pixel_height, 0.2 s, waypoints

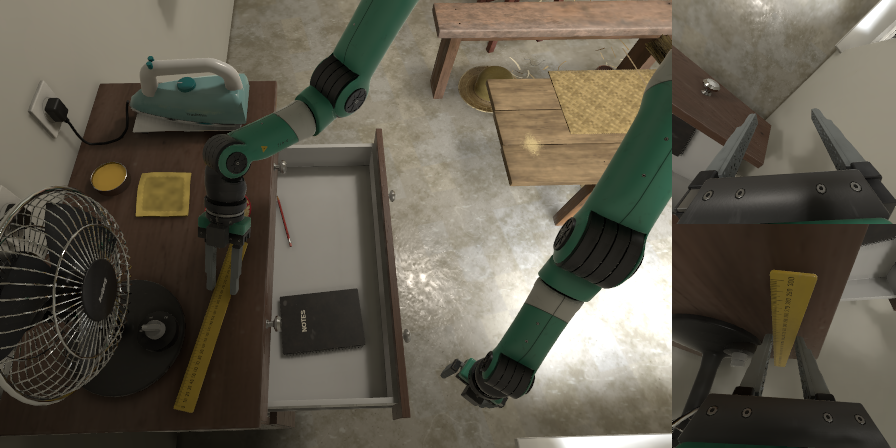R -205 732 247, -13 77 -63, 98 1 -20, 33. L 274 927 88, 0 100 0, 78 0 -63, 80. Base. Camera 1081, 1 89 45, 100 -1 0

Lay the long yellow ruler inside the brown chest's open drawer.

R247251360499502499490 L463387154 B500500500
